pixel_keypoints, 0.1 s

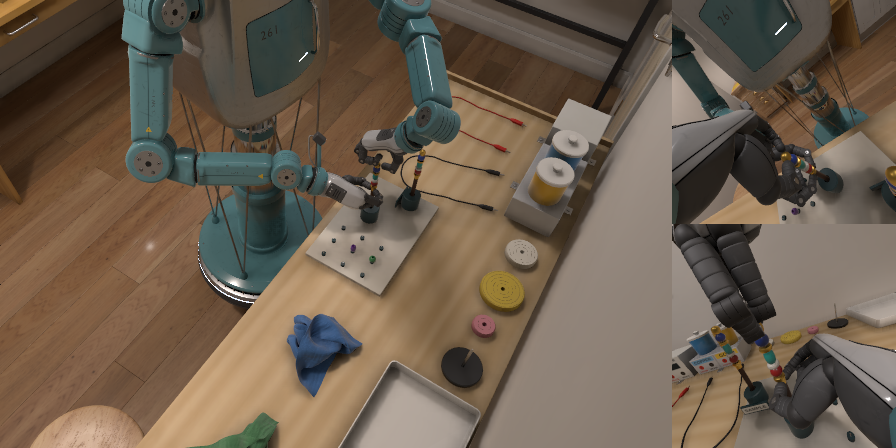R 92 -77 1333, 67 -10 73, 59 67 -45, 1, tips 18 34 106, 19 55 108, 6 45 62. L 88 -122 1263, -5 59 81, 91 35 -20, 8, tips 18 -30 106, 18 -63 108, 7 -43 71. Base. Camera 1133, 5 -59 -81

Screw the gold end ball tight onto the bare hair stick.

R504454500537446499540451501t501507497i502493496m500500500 L545357500546420499532411501t500500500i500500500m500500502 B500500500
